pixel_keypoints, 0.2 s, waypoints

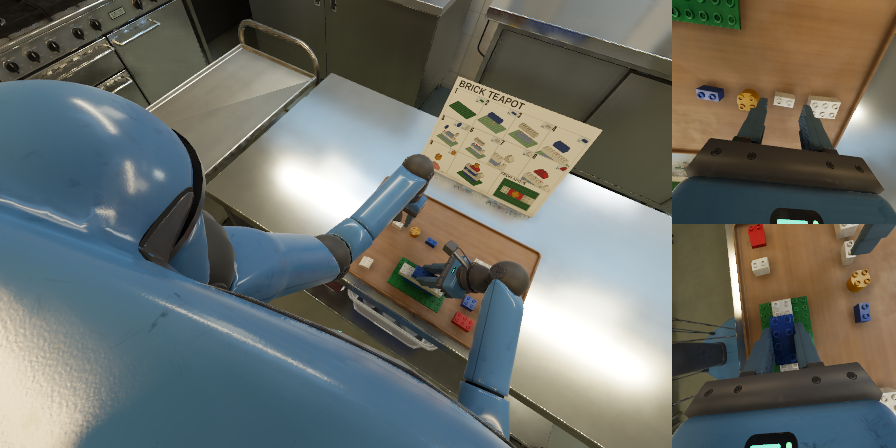R 242 138 806, -49 11 86, 56 -72 41, 31. L 197 -21 918, 0 49 87, -78 -54 31, 46. Base. Camera 1696, 0 -49 -87

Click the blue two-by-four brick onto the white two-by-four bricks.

R625579509586580516589572500 L571455500554480499572497499 B500500500
